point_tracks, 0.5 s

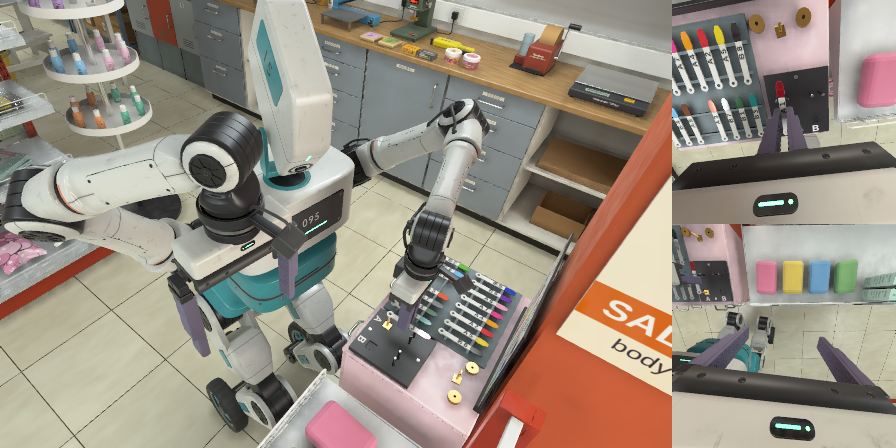R -122 124 568, -6 74 67, -72 43 -54, 128. L 147 204 875, -6 74 67, -60 51 -62, 10. Base. Camera 785, 6 -74 -67
0: (237.1, 252.5, 0.487)
1: (288.2, 285.5, 0.608)
2: (197.3, 345.8, 0.527)
10: (415.3, 283.5, 0.794)
11: (401.1, 325.0, 0.865)
12: (408.3, 315.5, 0.884)
base: (0.000, 0.000, 0.000)

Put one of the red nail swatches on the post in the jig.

10: (412.6, 292.5, 0.813)
11: (400.1, 330.8, 0.887)
12: (404.8, 324.6, 0.899)
